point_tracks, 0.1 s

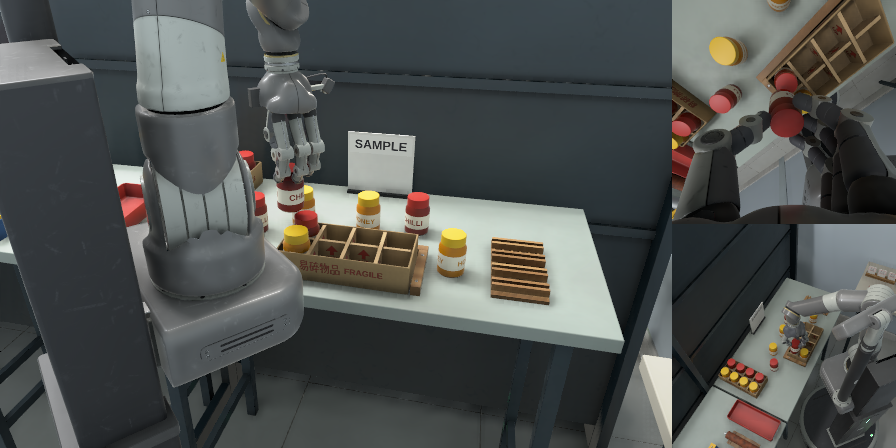R -88 -109 1031, 3 90 43, 50 36 -79, 39, tips 0 -29 175, 30 20 176, 0 34 179, -30 20 176. Camera 591, -1 -88 -48
0: (283.5, 101.0, 0.980)
1: (281.2, 160.6, 1.055)
2: (295.0, 169.4, 1.008)
3: (0.000, -0.029, 0.175)
4: (0.030, 0.020, 0.176)
5: (0.000, 0.034, 0.179)
6: (-0.030, 0.020, 0.176)

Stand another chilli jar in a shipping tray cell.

0: (310.0, 101.5, 0.978)
1: (308.6, 162.6, 1.046)
2: (319.8, 168.8, 1.011)
3: (0.000, -0.017, 0.172)
4: (0.030, 0.020, 0.177)
5: (0.000, 0.017, 0.175)
